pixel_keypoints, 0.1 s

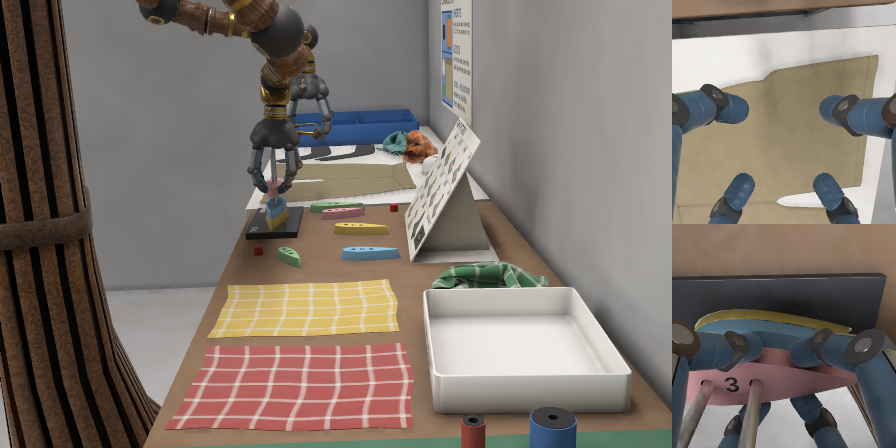R -162 -99 2007, -4 96 26, -74 15 -66, 44, tips 0 -38 177, 25 -4 176, -5 26 176, -37 6 176. L -80 -267 2288, 4 97 25, -75 20 -63, 86, tips 0 53 179, 52 0 178, 0 -53 179, -52 0 178. Base. Camera 522, -4 -97 -26

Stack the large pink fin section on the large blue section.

R438376500445442498430446503t501513494i485515491m514486492r512483494 L470305500460369501485362499i500500500m500500500r500500500
